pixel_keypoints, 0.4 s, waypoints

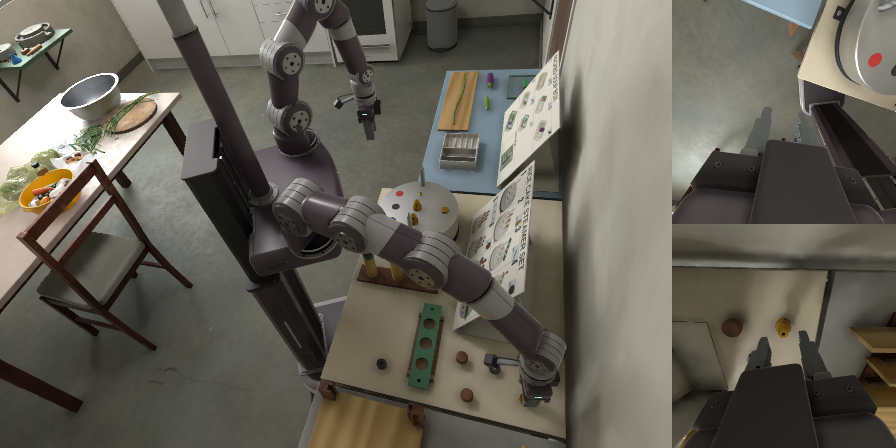R 438 382 965, 20 64 74, -10 77 -63, 42. L 119 -311 1432, 20 64 74, -17 77 -62, 36. Base. Camera 1116, -21 -64 -74

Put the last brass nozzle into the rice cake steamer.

R696728531686737528691776529 L529317500 B500500500
